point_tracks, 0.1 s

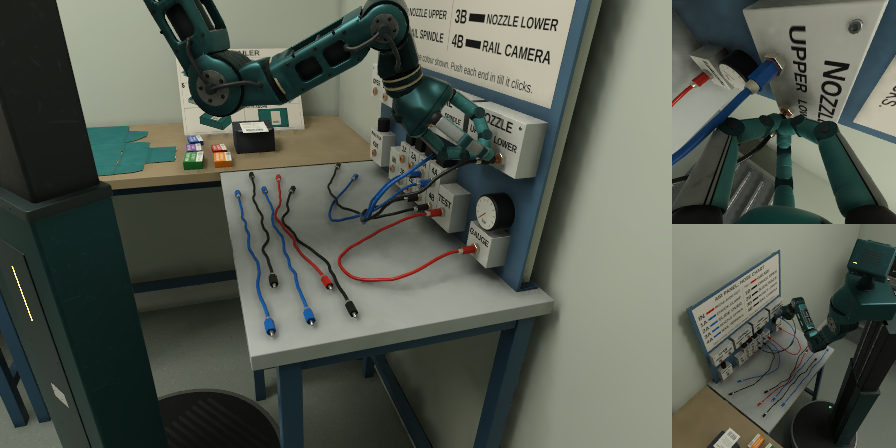R 227 -112 687, 81 59 6, 38 -45 -81, 0, tips 0 -11 150, 0 0 145, -10 6 151. Base. Camera 444, 2 -89 -46
0: (420.5, 102.8, 0.680)
1: (478.6, 153.5, 0.695)
2: (487.0, 146.0, 0.679)
3: (0.000, -0.011, 0.150)
4: (0.000, 0.000, 0.145)
5: (-0.010, 0.006, 0.151)
base: (0.000, 0.000, 0.000)

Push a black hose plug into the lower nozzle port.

0: (425.5, 102.1, 0.682)
1: (476.7, 158.5, 0.710)
2: (499.4, 138.3, 0.667)
3: (0.000, 0.017, 0.130)
4: (-0.025, -0.015, 0.119)
5: (0.025, -0.014, 0.118)
